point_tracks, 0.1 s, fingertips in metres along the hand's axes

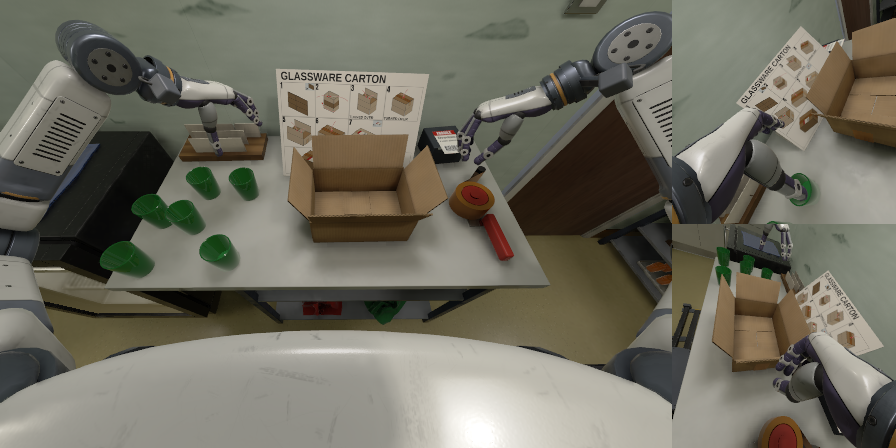R 288 -143 471, -12 70 71, -86 -43 27, 10, tips 15 34 124, 21 59 125, 4 59 125, -12 60 122, -28 62 109. L -217 -199 499, 13 48 87, -61 73 -31, 96, tips 15 12 123, 21 -102 125, 4 -106 125, -13 -107 122, -28 -104 102. Base. Head 0 57. Camera 556, 0 -54 -84
0: (510.9, 91.7, 0.386)
1: (479.5, 157.6, 0.467)
2: (464.8, 152.6, 0.475)
3 thumb: (0.015, 0.034, 0.124)
4 index: (0.021, 0.059, 0.125)
5 middle: (0.004, 0.059, 0.125)
6 ring: (-0.012, 0.060, 0.122)
7 little: (-0.028, 0.062, 0.109)
10: (202.9, 77.4, 0.395)
11: (217.5, 150.0, 0.481)
12: (256.2, 118.3, 0.517)
13 thumb: (0.015, 0.012, 0.123)
14 index: (0.021, -0.102, 0.125)
15 middle: (0.004, -0.106, 0.125)
16 ring: (-0.013, -0.107, 0.122)
17 little: (-0.028, -0.104, 0.102)
base: (0.000, 0.000, 0.000)
head: (0.000, 1.000)

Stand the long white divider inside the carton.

0: (521.2, 91.7, 0.387)
1: (488.2, 157.6, 0.467)
2: (473.3, 152.6, 0.475)
5 middle: (0.004, 0.060, 0.125)
10: (203.2, 77.3, 0.395)
11: (217.7, 149.9, 0.481)
12: (256.3, 118.2, 0.517)
14 index: (0.021, -0.106, 0.124)
15 middle: (0.004, -0.107, 0.125)
16 ring: (-0.013, -0.106, 0.122)
17 little: (-0.028, -0.105, 0.102)
base: (0.000, 0.015, 0.000)
